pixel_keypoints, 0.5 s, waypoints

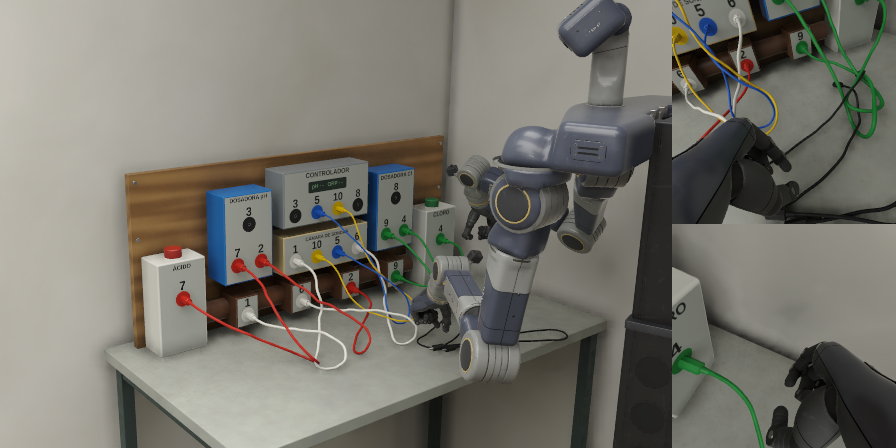R 378 47 2208, -27 89 36, 81 1 59, 13, tips 17 27 106, 17 67 108, 6 43 74, -10 40 66, -21 39 60. L 246 238 1906, 31 82 49, 63 21 -75, 4, tips 15 -33 125, 16 -60 125, 6 -43 74, -10 -40 66, -21 -39 59. Base. Camera 769, 1 -97 -26

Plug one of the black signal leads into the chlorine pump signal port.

R652465500631524499642524501t499500501i500500500m500500499r500500500l500500500 L598599497606655508594653503t500500500i500500500m500500500r500500500l499500499 B500500500
